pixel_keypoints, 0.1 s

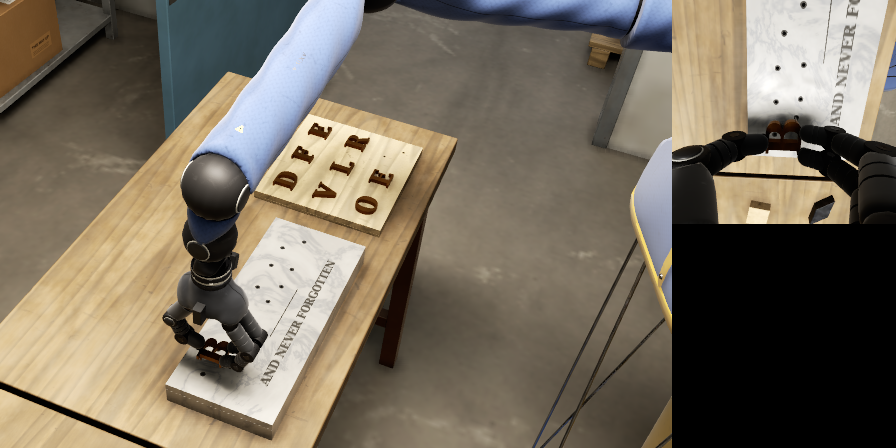R -196 205 1373, -8 72 69, 93 30 -22, 34, tips 0 -30 159, 15 27 160, -15 28 161. Base. Camera 1182, 8 -72 -69

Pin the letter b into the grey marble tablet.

R377618502367685501390697503t500507496i500493498m500494498 B500500500
